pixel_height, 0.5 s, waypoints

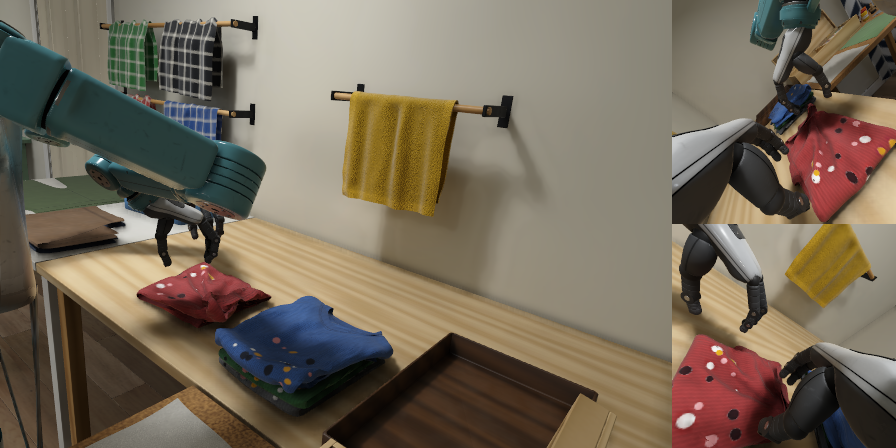R -266 347 860, 9 100 4, 93 -10 35, 61, tips 15 9 124, 22 85 125, 4 85 125. L -276 350 1012, 16 98 -15, -72 22 66, 60, tips 15 -9 125, 22 -84 126, 4 -84 125. Base. Camera 462, 2 28 96, 100 -8 0

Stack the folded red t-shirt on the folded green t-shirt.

R158271058500568487501t500500500i500499500m500499500 L198257055501502501501t500500500i500500500m500500500 B500500500
